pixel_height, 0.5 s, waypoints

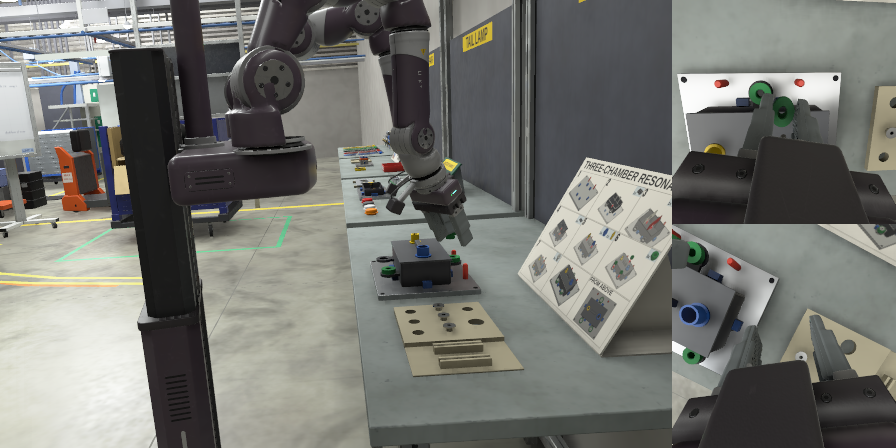R 214 262 1048, 36 89 26, 59 -1 -81, 53. L 242 281 1209, 36 93 -7, -18 0 -98, 23. Base. Camera 410, -1 21 98, 100 7 0

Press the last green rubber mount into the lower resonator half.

R436230142505458497500 L397219138500486501496 B500500500
